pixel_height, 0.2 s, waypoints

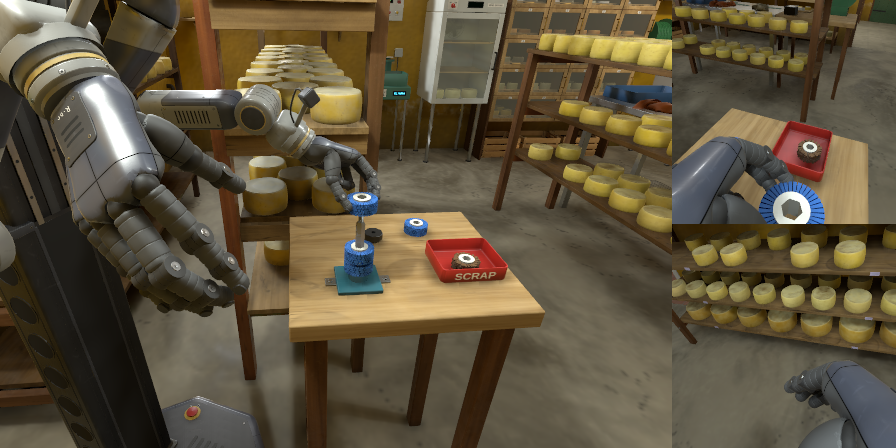R -81 152 270, 63 73 28, 16 24 -96, 96, tips 15 -12 123, 21 106 124, 4 106 125, -13 107 122, -28 104 102. L 49 301 643, 42 78 -46, -74 -1 -68, 49, tips 15 -16 124, 24 -80 125, 6 -80 125, -10 -42 56, -22 -42 51. Base. Camera 485, 1 48 88, 100 -2 0

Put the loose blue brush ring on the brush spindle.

R230225333 L358215151500500500485t505455483i498525495m500525492r500501501l501501501 B501500500
